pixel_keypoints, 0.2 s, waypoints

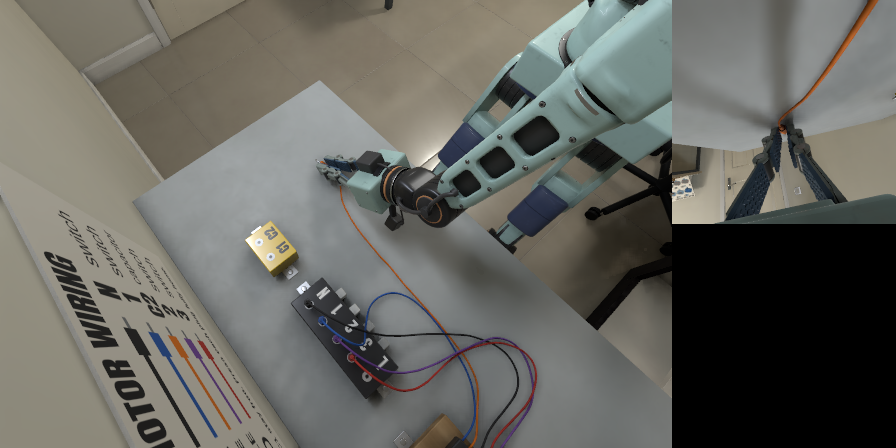R -14 -118 698, -60 -29 74, -67 69 -28, 11. Camera 620, -2 -39 -92

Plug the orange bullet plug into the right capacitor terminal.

R531425489495405490489415494
